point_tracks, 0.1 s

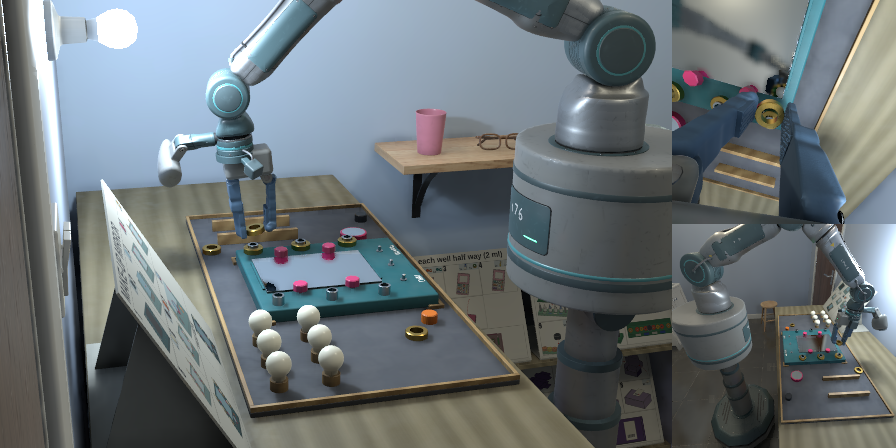R -161 9 1665, 8 93 36, -97 16 -18, 33. Base. Camera 663, 1 -94 -34
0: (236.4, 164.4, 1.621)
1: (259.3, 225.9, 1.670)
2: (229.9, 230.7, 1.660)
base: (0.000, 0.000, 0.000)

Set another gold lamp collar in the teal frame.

0: (241.1, 173.9, 1.574)
1: (262.9, 237.3, 1.621)
2: (236.0, 241.7, 1.613)
